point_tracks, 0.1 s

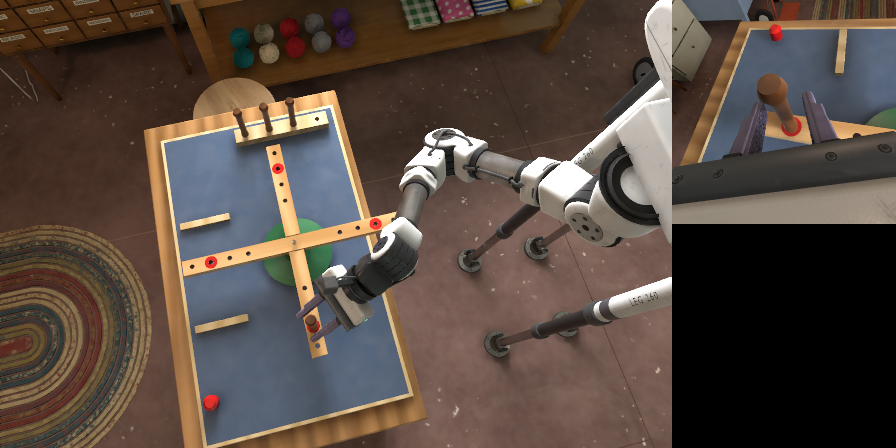R -49 194 914, -67 61 42, -55 -79 26, 40. Base. Camera 1062, 0 -32 -95
0: (352.3, 289.1, 0.864)
1: (317.9, 337.0, 0.906)
2: (301.0, 310.5, 0.922)
base: (0.000, 0.000, 0.000)

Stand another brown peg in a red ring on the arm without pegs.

0: (362.7, 283.6, 0.867)
1: (326.6, 330.6, 0.909)
2: (310.3, 303.4, 0.926)
